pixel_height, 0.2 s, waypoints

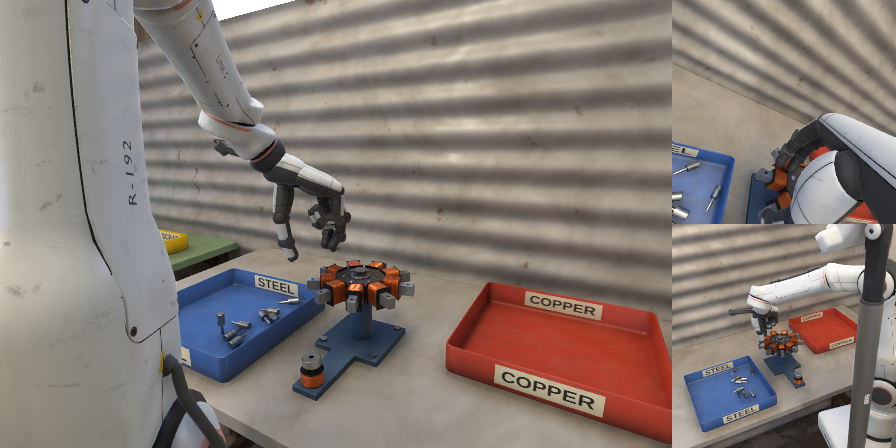R -55 220 709, 5 100 1, 81 -5 59, 63, tips 22 23 177, 33 107 178, 9 108 178, -14 58 94, -30 55 84. Base. Camera 414, -1 24 97, 100 3 0

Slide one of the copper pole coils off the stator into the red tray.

R325244192501515496480t500510500i500488500m500488500r500500499l501500500 B500500500
